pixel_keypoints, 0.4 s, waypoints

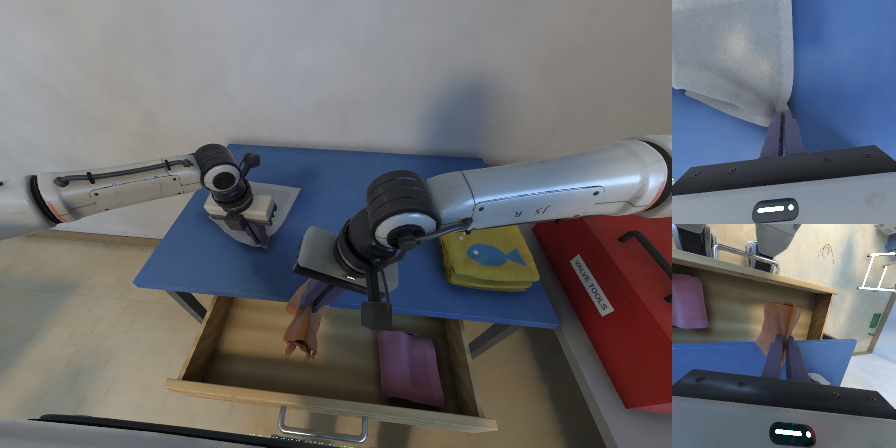R -44 134 437, -41 57 71, -90 -34 -25, 8. L -189 37 647, 3 50 86, 99 12 -10, 5. Base. Head 6 49. Camera 1319, 0 -66 -75

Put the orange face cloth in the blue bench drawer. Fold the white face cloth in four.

R482608554454643532443638530 L368503449397548443389539458 B500500500 E499500
